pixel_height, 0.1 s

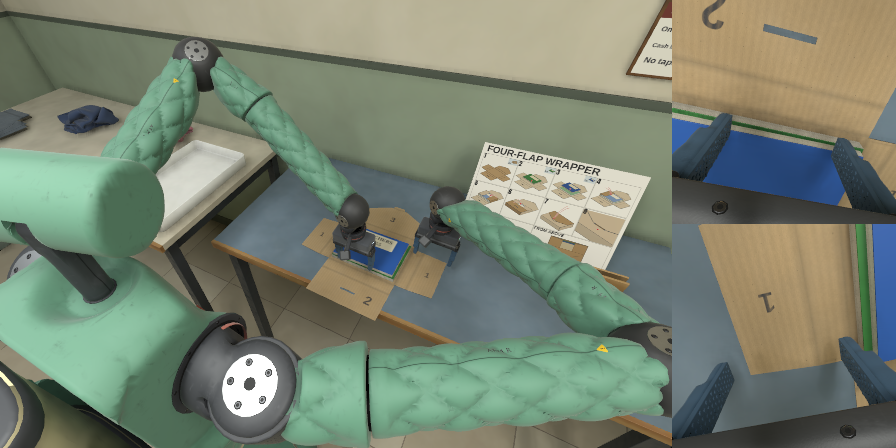R 259 786 660, -2 100 1, -87 -2 50, 94. L 26 775 643, 4 100 7, -87 0 49, 89. Base. Camera 830, -3 70 72, 100 4 0

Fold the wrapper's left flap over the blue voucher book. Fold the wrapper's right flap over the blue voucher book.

R431254044500500500500 L341249063498500501460
